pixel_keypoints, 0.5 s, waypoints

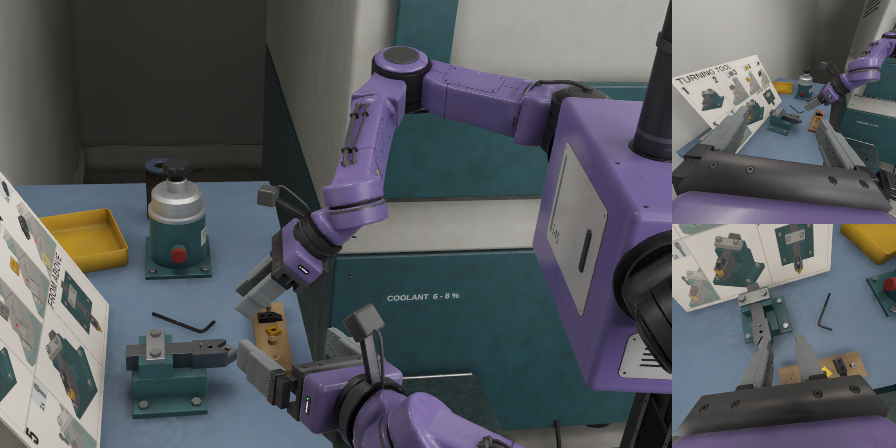R -123 103 1253, -71 63 31, -8 -50 86, 33. L -44 129 915, -54 -29 79, 83 -5 55, 94. Camera 842, 7 -87 -50

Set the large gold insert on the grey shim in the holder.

R474488562439605535418580525 L522765500
